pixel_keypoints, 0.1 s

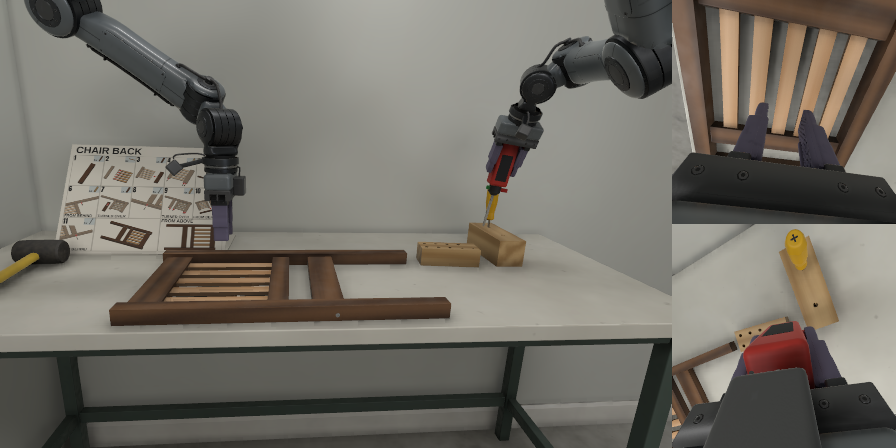R 409 -138 979, -12 78 61, 98 20 -6, 46. L -231 16 812, -4 97 26, -9 -26 96, 36. Base. Camera 349, 4 -97 -25

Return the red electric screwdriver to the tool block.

R688350539661416528681418535 L385423500390504500385516500 B500500500
